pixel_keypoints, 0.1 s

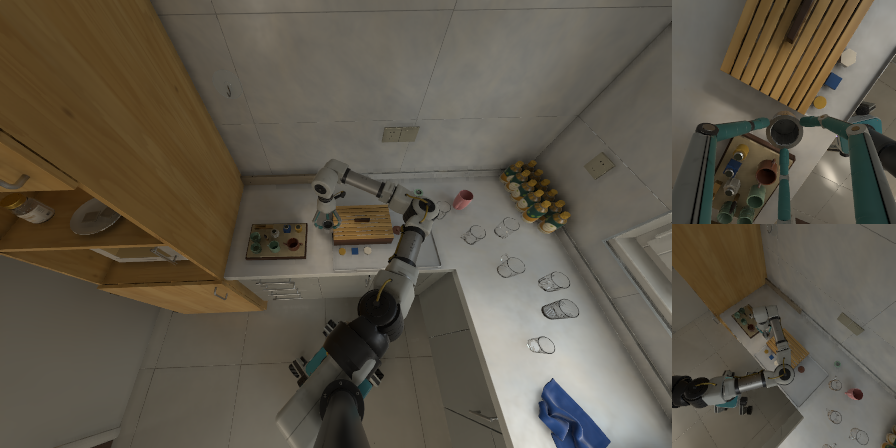R -39 -1 1059, 1 52 86, 1 86 -52, 53, tips 0 -32 199, 29 17 199, -28 17 199. Base. Head -46 59. Camera 1075, 0 -51 -86

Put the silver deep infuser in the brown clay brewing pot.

R473483491476496489476512496t500507499i490494498m510494497 B500500500
